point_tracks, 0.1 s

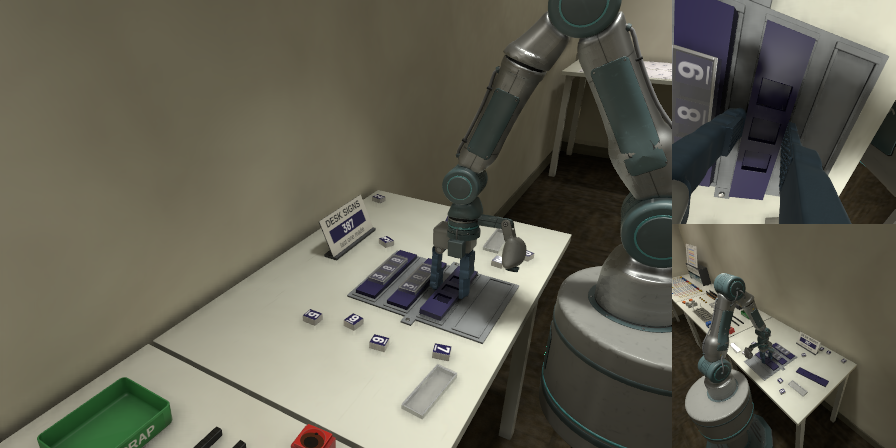R 273 145 1183, 6 92 39, 83 17 -52, 47. Base. Camera 678, -1 -90 -44
0: (461.9, 239.3, 1.137)
1: (445.6, 285.8, 1.201)
2: (474.9, 292.9, 1.166)
base: (0.000, 0.000, 0.000)

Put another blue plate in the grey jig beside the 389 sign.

0: (462.4, 239.8, 1.137)
1: (447.8, 286.7, 1.199)
2: (473.6, 293.0, 1.168)
